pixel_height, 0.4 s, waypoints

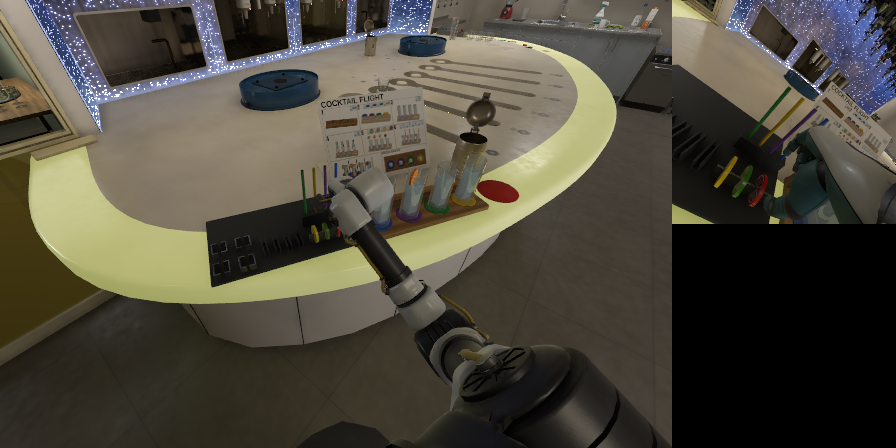R 4 484 597, -8 97 25, -33 -26 91, 42, tips 16 8 124, 15 85 126, 7 43 74, -10 40 66, -21 39 60. Base. Head -35 41. Camera 595, 0 67 74, 100 0 0

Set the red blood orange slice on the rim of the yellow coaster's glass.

R335213094500496500499t500500500i500500500m500500500r500500500l500500500 B500500500 E501500
